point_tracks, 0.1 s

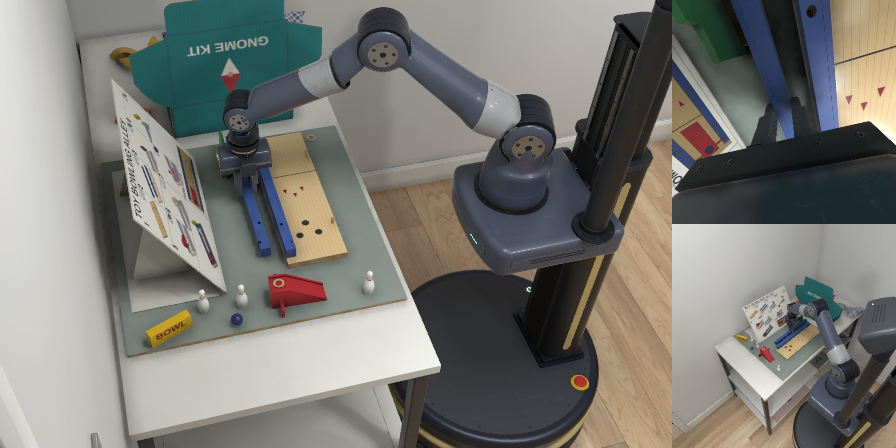R -200 -80 1940, -3 68 73, 96 -19 21, 21. Base. Camera 1409, 2 -68 -73
0: (242.9, 147.4, 1.852)
1: (236.6, 189.0, 1.936)
2: (254.6, 185.7, 1.944)
base: (0.000, 0.000, 0.000)

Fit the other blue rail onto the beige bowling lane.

0: (246.6, 134.5, 1.826)
1: (244.8, 176.4, 1.912)
2: (253.8, 174.8, 1.916)
